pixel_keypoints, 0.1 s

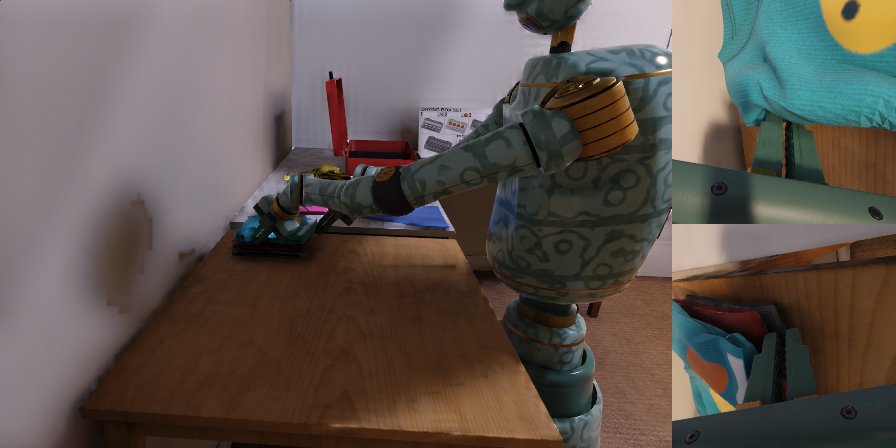R -51 16 1234, -66 69 29, 75 64 20, 6. L -206 35 1093, -59 55 58, 64 77 -8, 5. Base. Camera 485, 2 -93 -35

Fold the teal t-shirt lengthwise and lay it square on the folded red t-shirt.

R509464500478501499486512501 L445480506426525506419511506 B500500500
